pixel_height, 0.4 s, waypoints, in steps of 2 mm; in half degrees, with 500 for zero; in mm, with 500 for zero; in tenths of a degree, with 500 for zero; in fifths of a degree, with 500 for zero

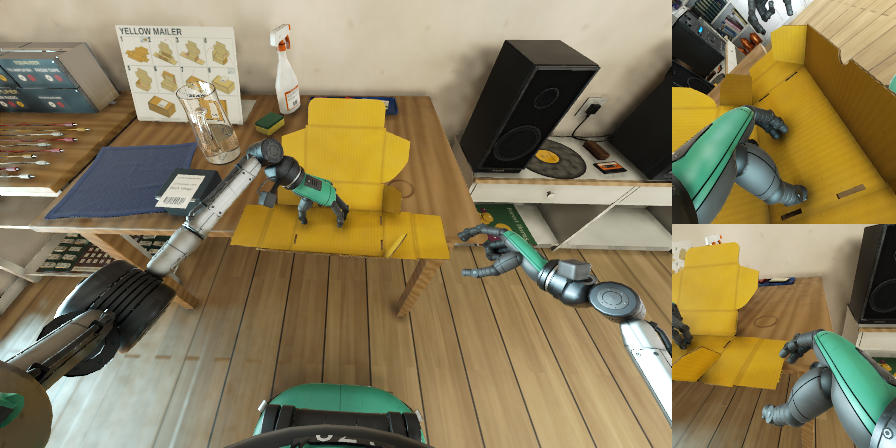R 280 464 278, -67 70 25, 18 -16 97, 68, tips 15 5 124, 24 88 125, 6 88 125, -10 41 66, -21 39 59. L -38 494 396, 1 100 1, -100 1 3, 75, tips 15 0 124, 24 -91 126, 6 -89 125, -10 -41 62, -22 -40 56. Base. Head 3 43. Camera 1261, -1 79 61, 100 1 0

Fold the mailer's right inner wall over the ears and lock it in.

R455273362510504500499t500500500i500500500m500499500r500499501l500500500 L321223376499500501499t500498500i500499500m500498501r500500503l500500500 B500500500
